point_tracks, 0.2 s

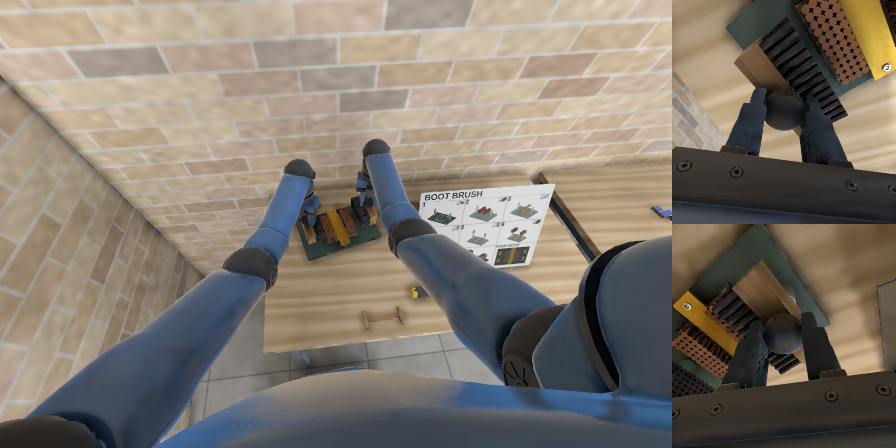R 115 -80 958, 0 56 83, 99 9 -6, 34. L -100 -13 915, 0 56 83, 90 37 -25, 35. Base. Head -11 56. Camera 879, 0 -56 -83
0: (371.2, 176.6, 0.859)
1: (359.8, 199.8, 0.960)
2: (375.0, 201.1, 0.957)
10: (301.8, 196.4, 0.815)
11: (312.5, 222.0, 0.908)
12: (298.5, 216.2, 0.921)
base: (0.000, 0.000, 0.000)
head: (-0.193, 0.977)

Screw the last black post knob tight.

0: (371.3, 176.9, 0.859)
1: (361.3, 199.5, 0.961)
2: (373.6, 201.8, 0.956)
10: (301.8, 196.4, 0.815)
11: (307.8, 220.5, 0.911)
12: (303.1, 217.8, 0.917)
head: (-0.191, 0.977)
